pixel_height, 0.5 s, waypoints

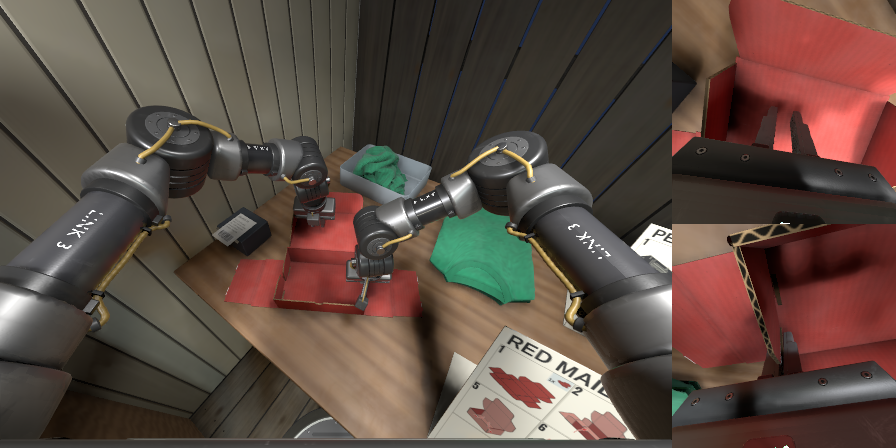R 82 641 370, 1 95 31, -100 0 4, 2. L -56 567 525, 2 95 30, 100 0 -7, 20. Base. Head 0 48. Camera 663, 0 74 68, 100 0 0

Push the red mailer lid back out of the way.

R364280015499498500498 L311236140503497500500 B500500500
